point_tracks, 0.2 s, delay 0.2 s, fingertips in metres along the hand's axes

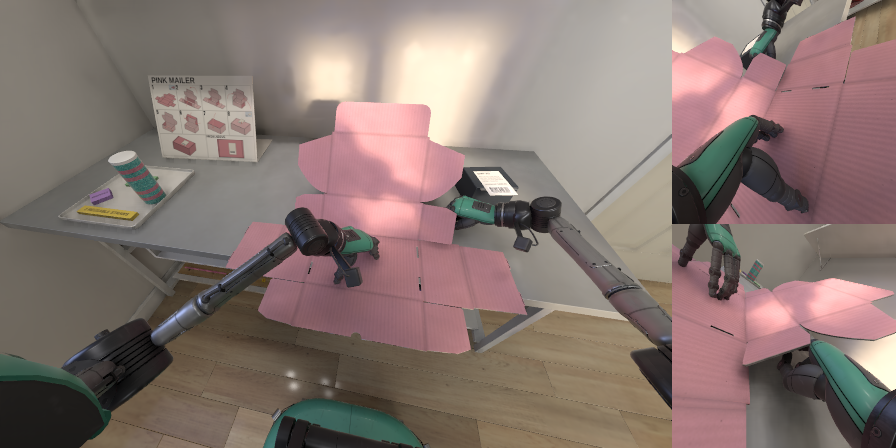R 299 9 643, -36 45 82, -76 -65 2, 0, tips 33 78 95, 29 110 122, 5 40 64, -9 37 59, -22 38 54. L 51 103 542, 3 67 75, -81 45 -37, 96, tips 15 12 123, 21 -106 124, 4 -107 125, -13 -107 122, -28 -104 102. Base. Head 10 38. Camera 1263, -3 -68 -73
0: (475.8, 204.5, 0.545)
1: (441.8, 228.3, 0.642)
2: (436.4, 223.7, 0.643)
3 thumb: (0.033, 0.078, 0.095)
4 index: (0.029, 0.110, 0.122)
5 middle: (0.005, 0.040, 0.064)
6 ring: (-0.009, 0.037, 0.059)
7 little: (-0.022, 0.038, 0.054)
10: (358.3, 234.4, 0.452)
11: (336.6, 278.7, 0.520)
12: (373.9, 253.5, 0.563)
13 thumb: (0.015, 0.012, 0.123)
14 index: (0.021, -0.106, 0.124)
15 middle: (0.004, -0.107, 0.125)
16 ring: (-0.013, -0.107, 0.122)
17 little: (-0.028, -0.104, 0.102)
base: (0.000, 0.000, 0.000)
head: (0.176, 0.662)

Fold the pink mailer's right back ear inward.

0: (491.5, 212.5, 0.521)
1: (457.2, 235.9, 0.622)
2: (451.7, 230.8, 0.626)
4 index: (0.029, 0.111, 0.121)
7 little: (-0.021, 0.038, 0.054)
10: (358.3, 235.7, 0.461)
11: (335.6, 280.0, 0.524)
12: (372.3, 255.8, 0.571)
13 thumb: (0.016, 0.012, 0.123)
15 middle: (0.002, -0.102, 0.126)
